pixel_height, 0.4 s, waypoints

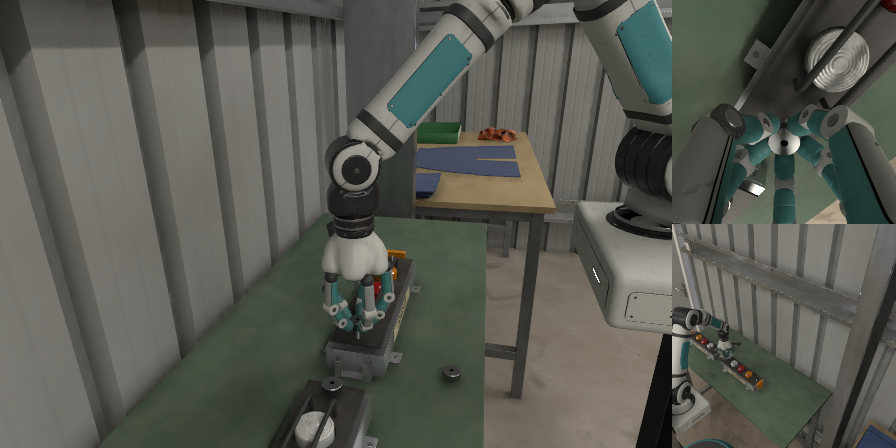R 17 402 633, 1 100 0, 82 0 -58, 22, tips 0 -19 147, 18 -6 146, 11 15 147, -11 15 146, -17 -6 147. Base. Camera 490, -2 35 94, 100 4 0

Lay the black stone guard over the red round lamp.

R357322079500500500485t500511494i489505494m490485490r507486492l515505491 B500500500
